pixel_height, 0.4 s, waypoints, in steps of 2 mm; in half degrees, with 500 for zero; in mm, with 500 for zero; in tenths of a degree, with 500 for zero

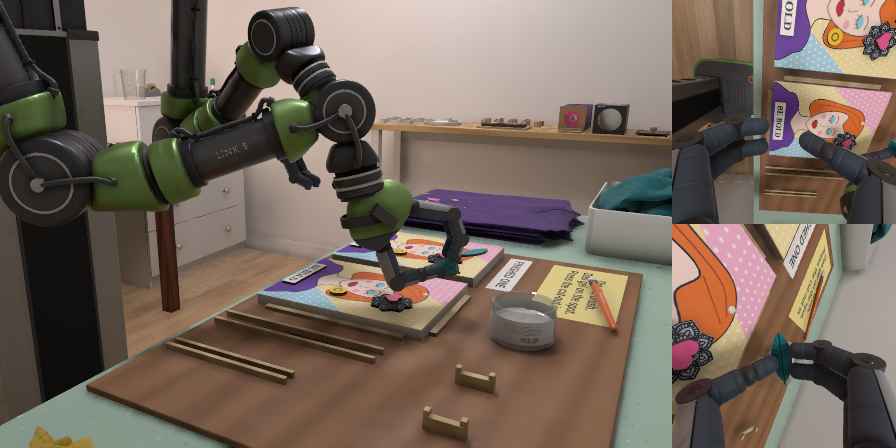R 144 241 711, 80 60 4, 59 -79 18, 10, tips 0 -15 129, 12 13 131, -12 12 131. L -17 176 871, 0 100 0, 87 0 -49, 29, tips 0 23 129, 12 -22 130, -12 -22 130. Base. Camera 1101, 0 25 97, 100 0 0

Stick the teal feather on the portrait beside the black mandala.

R449263428532523507490t500510494i500492496m500494498 L324189463500500500500t500500500i500500500m500500500 B500500500
